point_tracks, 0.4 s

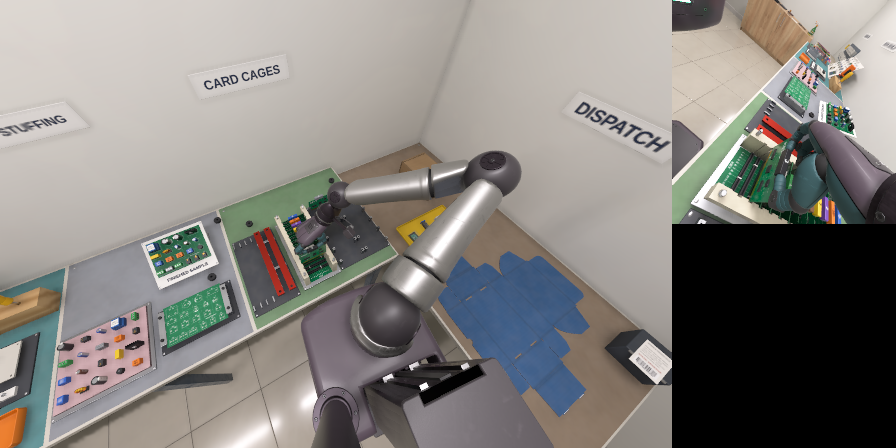R -82 87 767, -2 55 84, -88 40 -27, 22, tips 17 21 107, 17 71 108, 6 46 62, -10 43 56, -22 42 50. Base. Camera 824, 0 -55 -84
0: (308.0, 230.3, 0.666)
1: (316.6, 245.8, 0.773)
2: (305.3, 251.1, 0.761)
3: (0.017, 0.021, 0.107)
4: (0.017, 0.071, 0.108)
5: (0.006, 0.046, 0.062)
6: (-0.010, 0.043, 0.056)
7: (-0.022, 0.042, 0.050)
base: (0.000, 0.000, 0.000)

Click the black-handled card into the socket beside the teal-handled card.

0: (308.4, 233.1, 0.677)
1: (314.8, 248.6, 0.782)
2: (307.8, 252.0, 0.775)
3: (0.017, 0.028, 0.105)
4: (0.018, 0.064, 0.105)
7: (-0.021, 0.042, 0.051)
